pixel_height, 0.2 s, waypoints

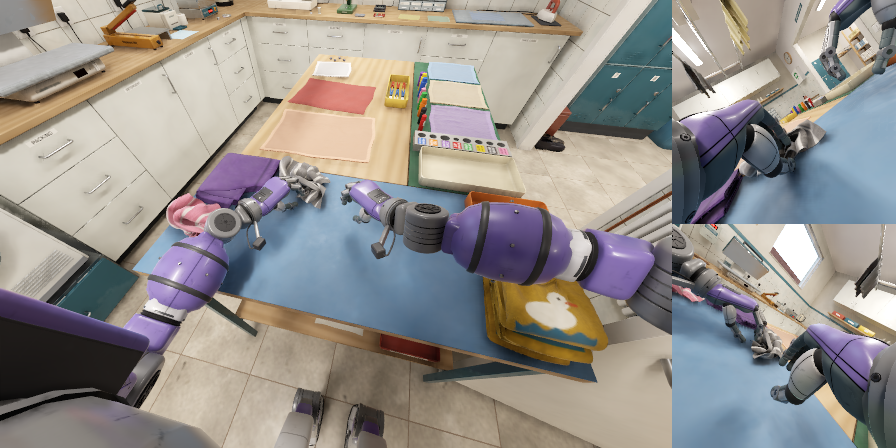R 40 435 370, -26 88 39, -48 -47 74, 34, tips 15 22 124, 21 71 125, 4 72 125, -13 72 122. L -112 474 446, 40 74 53, -45 67 -59, 22, tips 15 -28 124, 21 -65 126, 4 -66 125, -13 -66 122. Base. Camera 502, 0 80 60, 100 0 0

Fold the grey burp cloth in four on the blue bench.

R350208067500500500501t500500500i500500500m500500500 L297197026500500500501t500500500i500501499m500498500r500500500 B500500500
